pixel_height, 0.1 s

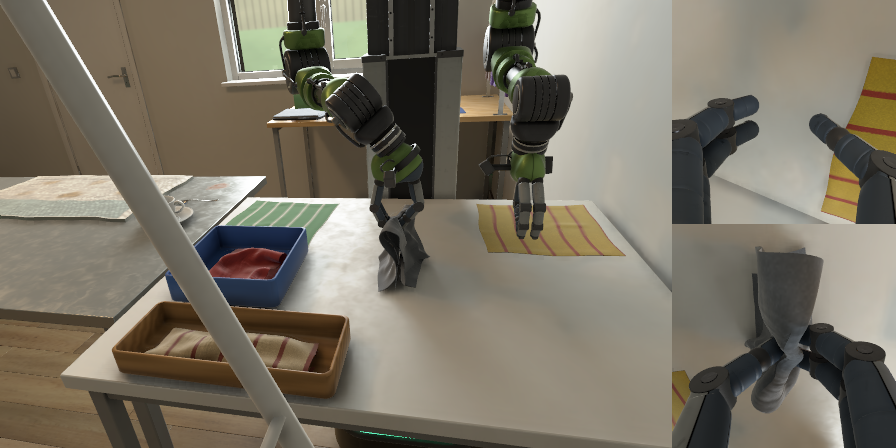R 91 341 721, 0 100 0, -98 0 19, 0, tips 0 -6 145, 12 10 146, -12 9 146. L 327 364 712, -7 94 -33, 18 33 93, 41, tips 0 30 145, 12 -28 147, -12 -28 147. Base. Camera 451, -3 42 91, 100 7 0

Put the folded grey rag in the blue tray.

R393213131500500500500t500524486i500481491m500481491 L524227087500500500501t500500500i500500500m500500500 B500500500
